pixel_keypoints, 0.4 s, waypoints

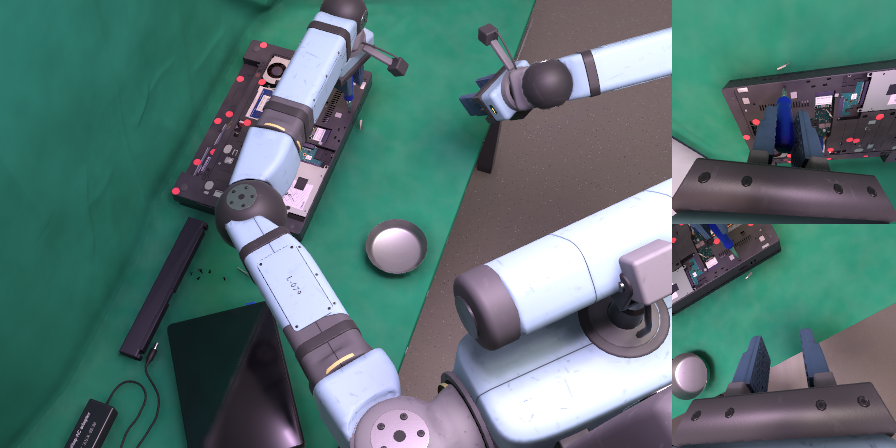R 240 -215 1615, -47 -1 88, 65 -67 34, 36. L 21 -254 1697, 5 48 87, -63 69 -35, 19. Camera 2236, -4 -49 -87

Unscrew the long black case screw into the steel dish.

R686296500 L508221502508292503513281500
